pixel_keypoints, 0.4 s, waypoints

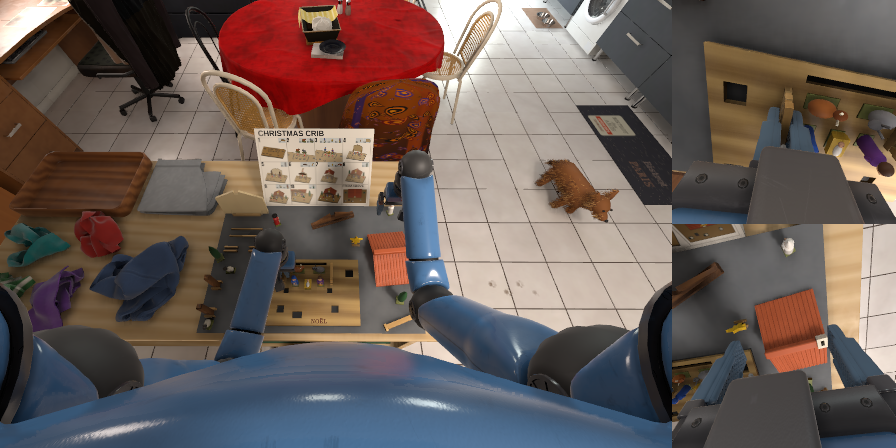R 186 -44 834, 0 41 91, 100 0 0, 94. L -171 160 887, 0 50 87, 100 0 0, 12. Base. Head 0 60. Camera 910, 0 -50 -87

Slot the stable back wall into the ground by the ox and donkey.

R568447500 L437538452448561458441560459 B500500500
